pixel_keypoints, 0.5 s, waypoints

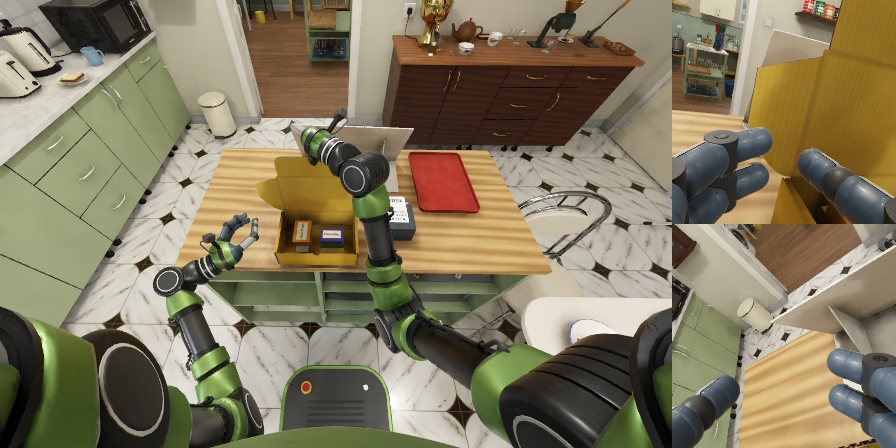R -64 -226 629, -28 -47 84, 82 34 46, 51, tips 0 -35 146, 12 33 147, -12 33 147. L -251 -7 712, 37 -76 53, 92 23 -32, 15, tips 0 17 146, 12 -15 146, -12 -16 147. Base. Head 0 54. Camera 745, 0 -58 -81

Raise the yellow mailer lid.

R486385510461359507488382512t500500500i500501500m500501500 L443522548470478538457472541t500501500i500499500m500500500 B500500500
